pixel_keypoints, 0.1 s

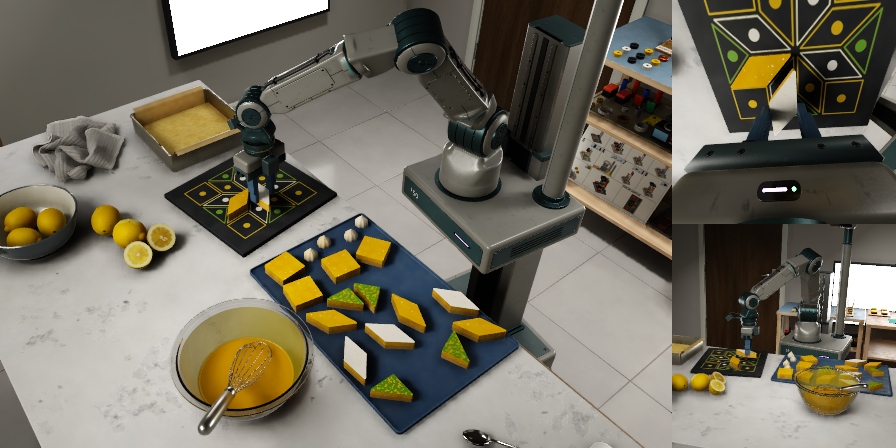R -166 -71 1472, -1 74 67, 68 -48 55, 37. Base. Camera 1004, 1 -74 -67

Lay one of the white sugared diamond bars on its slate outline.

R420384505416456506432441503 B500500500
